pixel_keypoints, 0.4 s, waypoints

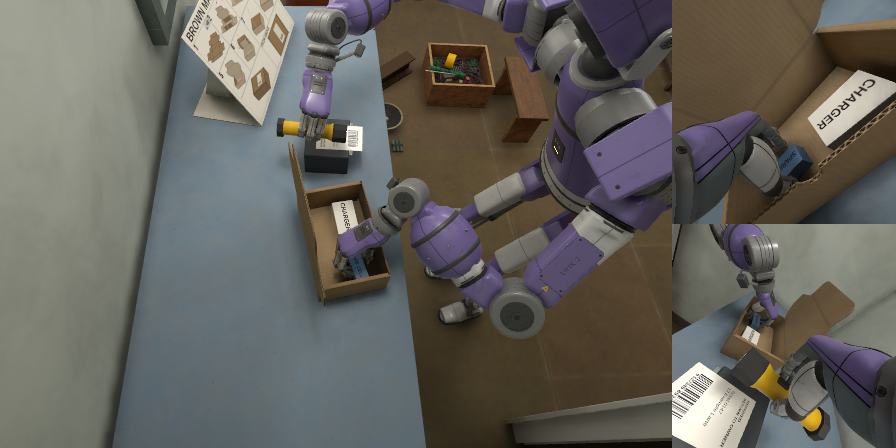R -49 -216 1014, -20 53 82, -5 83 -55, 26, tips 15 23 125, 21 64 125, 4 64 125, -13 62 122. L 43 88 997, 3 67 74, 97 -19 13, 28, tips 15 -22 125, 22 -66 126, 3 -64 125, -13 -63 122. Base. Camera 948, 4 -46 -89

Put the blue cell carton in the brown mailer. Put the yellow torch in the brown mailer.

R508326472495377471490390478t499522494i500489497m501494498r501496499 L521479424536532433505541430t500510500i500487500m500486500r500486500 B500500500
